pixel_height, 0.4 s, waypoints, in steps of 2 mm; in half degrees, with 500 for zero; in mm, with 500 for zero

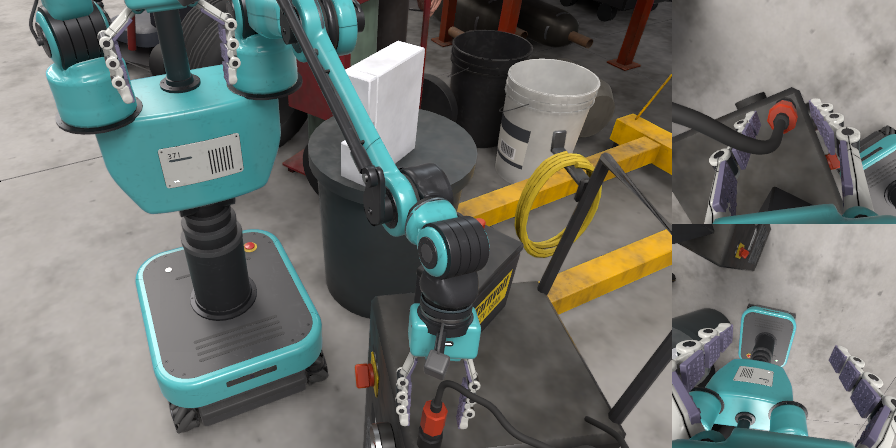R -198 310 639, 0 100 0, -92 0 -40, 116. L 131 678 409, -2 97 -26, -100 0 6, 66. Camera 1445, 0 64 77, 100 0 0

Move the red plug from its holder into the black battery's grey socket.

R180089567 L433414382500500500460
